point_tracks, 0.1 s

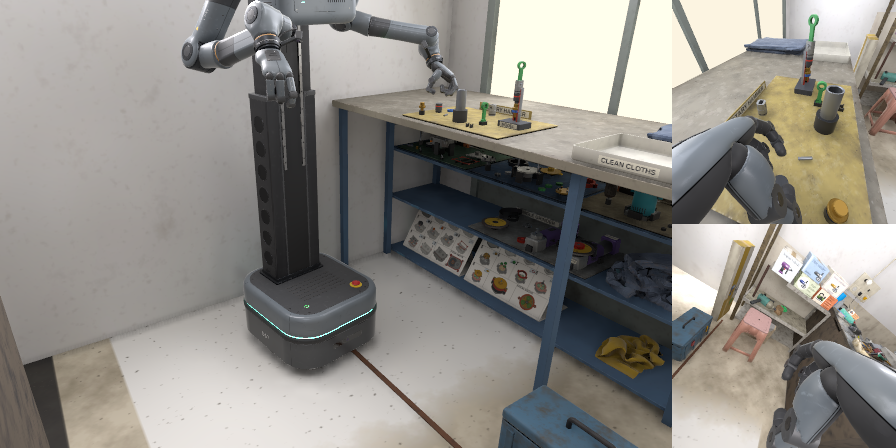R -127 -282 1214, 1 91 41, 31 38 -87, 22, tips 17 19 107, 26 73 109, 6 44 75, -13 40 66. L 391 -483 1897, -31 95 -8, -92 -28 27, 22, tips 17 -20 108, 26 -73 109, 6 -44 75, -13 -40 67. Base. Camera 1242, -2 -92 -40
0: (279.3, 53.9, 1.165)
1: (280.3, 104.6, 1.233)
2: (284.2, 107.8, 1.196)
3: (0.017, 0.019, 0.107)
4: (0.026, 0.073, 0.109)
5: (0.006, 0.044, 0.075)
6: (-0.013, 0.040, 0.066)
10: (447.9, 65.4, 1.906)
11: (433.3, 93.7, 1.903)
12: (444.2, 96.0, 1.891)
13: (0.017, -0.020, 0.108)
14: (0.026, -0.073, 0.109)
15: (0.006, -0.044, 0.075)
16: (-0.013, -0.040, 0.067)
base: (0.000, 0.000, 0.000)

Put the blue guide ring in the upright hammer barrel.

0: (279.2, 54.0, 1.165)
1: (280.2, 104.7, 1.233)
2: (284.1, 107.9, 1.196)
3: (0.017, 0.018, 0.107)
10: (451.3, 64.5, 1.897)
11: (437.4, 94.7, 1.911)
12: (448.4, 96.6, 1.896)
13: (0.017, -0.019, 0.108)
14: (0.026, -0.073, 0.110)
